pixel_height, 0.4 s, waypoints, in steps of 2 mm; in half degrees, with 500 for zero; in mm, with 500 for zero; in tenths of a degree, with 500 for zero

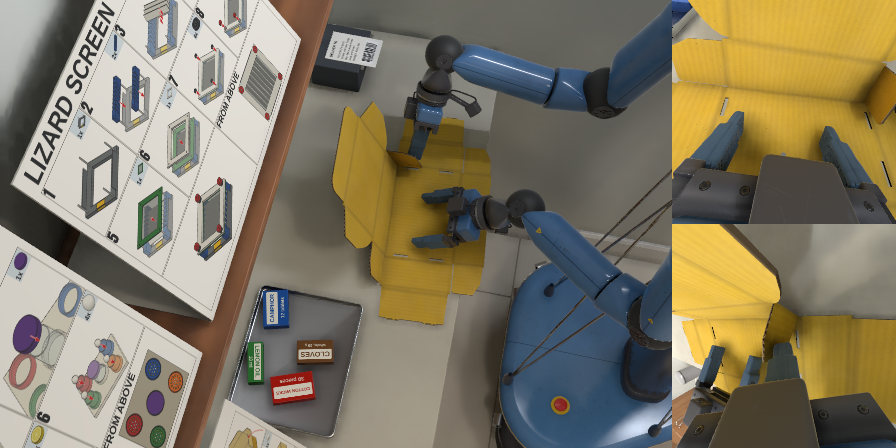R 117 1570 988, -23 86 -45, 5 48 88, 0. L 131 1605 846, -81 55 20, 23 0 97, 94. Base. Camera 2506, -3 89 46, 100 3 0

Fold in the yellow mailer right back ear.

R403172462502500505501 L424223445499500497500 B500500500
